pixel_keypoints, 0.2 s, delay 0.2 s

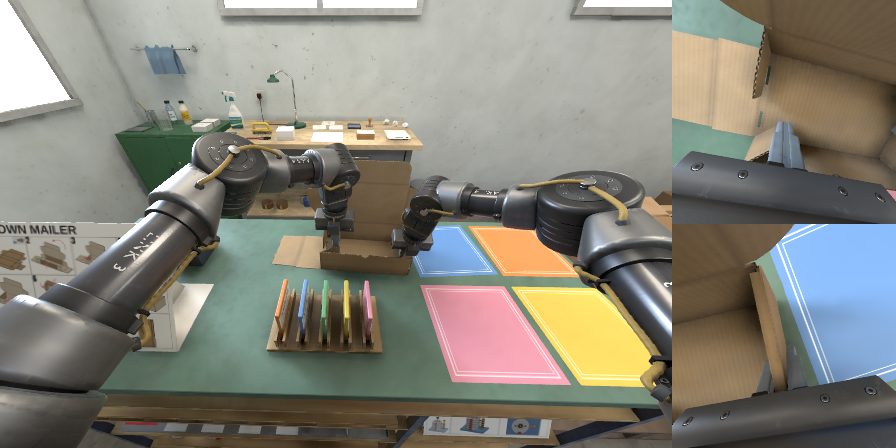R 228 99 749, 4 54 84, 100 5 -8, 9. L 0 57 715, 2 72 69, 99 5 -8, 0. Base. Head 6 38. Camera 560, 0 -79 -61

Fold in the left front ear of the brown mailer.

R576522512563546511569547512 L466466501480507507471507511
